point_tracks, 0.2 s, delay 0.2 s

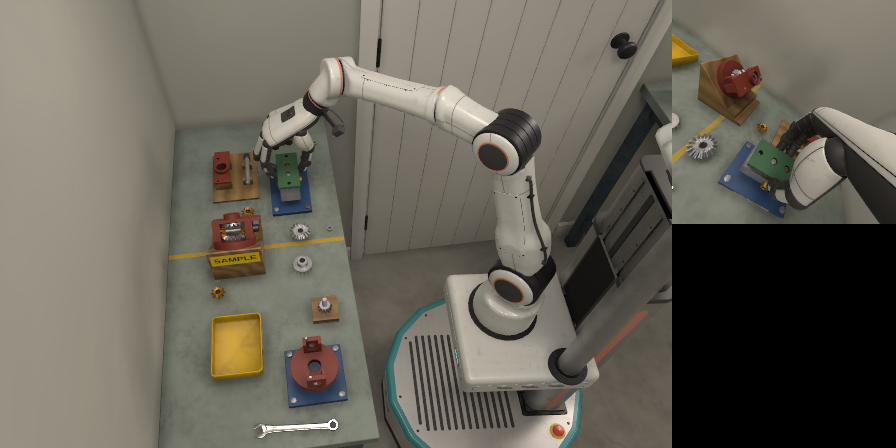R -125 -144 1402, -1 60 80, -99 10 -8, 50, tips 22 30 176, 34 102 178, 9 102 177, -14 58 81, -31 59 73. Base. Camera 1147, 0 -59 -81
0: (283.0, 132.9, 1.306)
1: (299.9, 165.6, 1.405)
2: (272.6, 168.2, 1.399)
3: (0.022, 0.030, 0.176)
4: (0.034, 0.102, 0.178)
5: (0.009, 0.102, 0.177)
6: (-0.014, 0.058, 0.081)
7: (-0.031, 0.059, 0.073)
base: (0.000, 0.000, 0.000)

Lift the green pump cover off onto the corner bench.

0: (282.5, 127.7, 1.291)
1: (296.8, 161.3, 1.389)
2: (275.1, 163.4, 1.385)
3: (0.024, 0.054, 0.171)
4: (0.033, 0.089, 0.176)
5: (0.008, 0.091, 0.174)
6: (-0.015, 0.061, 0.079)
7: (-0.031, 0.060, 0.072)
